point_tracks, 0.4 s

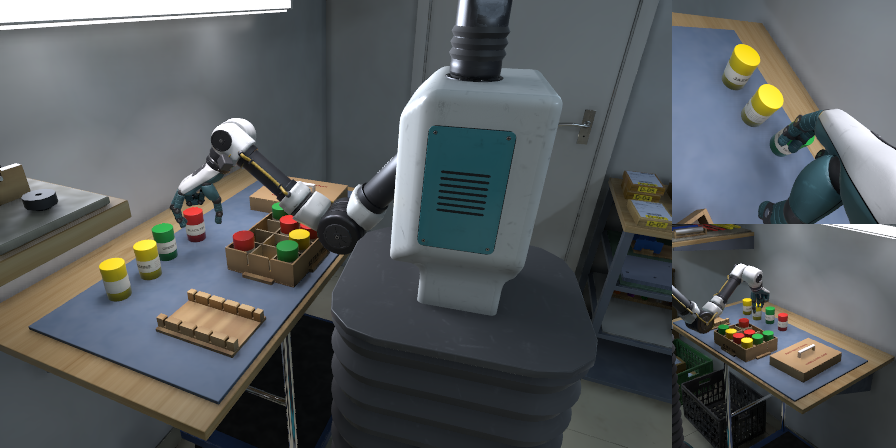R -321 -10 1045, 0 89 46, -99 6 -11, 65, tips 15 7 124, 24 86 125, 6 86 125, -9 40 66, -21 39 59. Base. Camera 603, 1 -89 -46
0: (191.8, 171.0, 0.990)
1: (217.6, 217.8, 1.050)
2: (180.9, 219.7, 1.041)
3: (0.015, 0.007, 0.124)
4: (0.024, 0.086, 0.125)
5: (0.006, 0.086, 0.125)
6: (-0.009, 0.040, 0.066)
7: (-0.021, 0.039, 0.059)
base: (0.000, 0.000, 0.000)

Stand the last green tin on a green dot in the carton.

0: (157.2, 172.0, 1.011)
1: (183.0, 219.7, 1.062)
2: (149.3, 217.9, 1.070)
6: (-0.010, 0.040, 0.065)
